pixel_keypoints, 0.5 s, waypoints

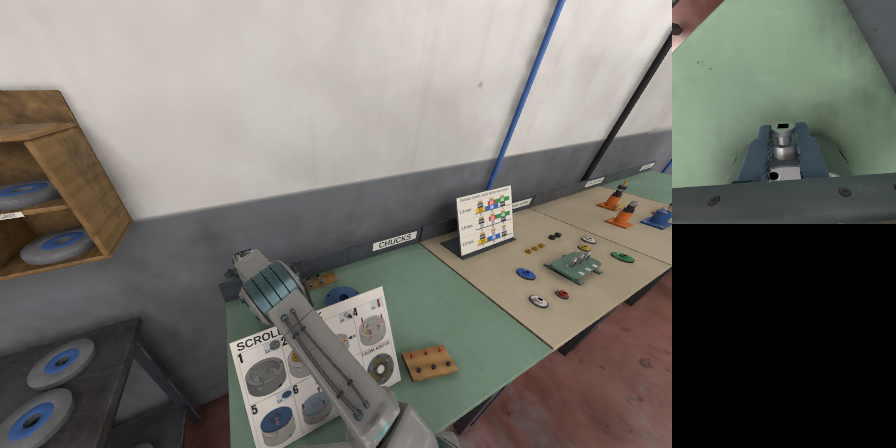R -298 310 859, 0 85 53, 15 -53 84, 21. Base. Camera 773, 0 -85 -53

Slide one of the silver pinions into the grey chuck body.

R418586499423623510425616489 B500500500
